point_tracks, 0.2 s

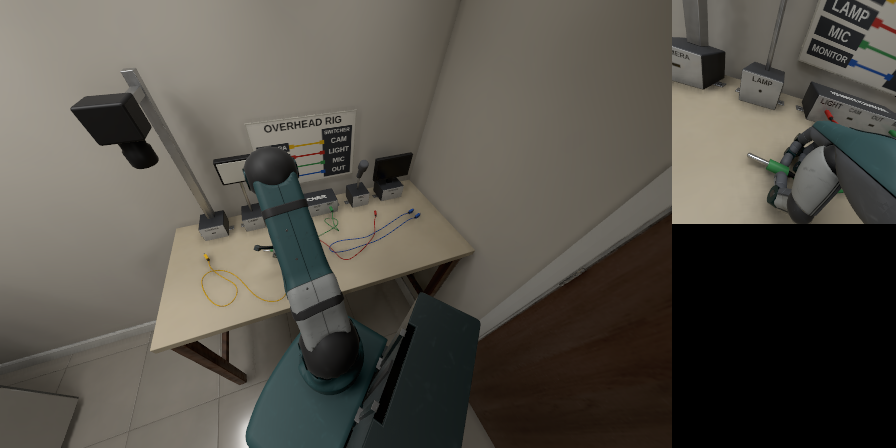R -255 116 952, -36 64 68, 1 -72 69, 2, tips 18 33 106, 20 57 107, 6 44 73. Base. Head -59 47. Camera 1629, 0 -69 -73
0: (280.6, 232.9, 0.870)
1: (274.6, 252.3, 0.944)
2: (275.5, 248.2, 0.959)
3: (0.018, 0.033, 0.106)
4: (0.020, 0.057, 0.107)
5: (0.006, 0.044, 0.073)
base: (0.000, 0.000, 0.000)
head: (-1.027, 0.814)

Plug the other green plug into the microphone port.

0: (283.1, 234.7, 0.870)
1: (274.3, 252.1, 0.944)
2: (275.6, 248.3, 0.958)
3: (0.020, 0.050, 0.096)
4: (0.022, 0.041, 0.096)
5: (0.006, 0.044, 0.070)
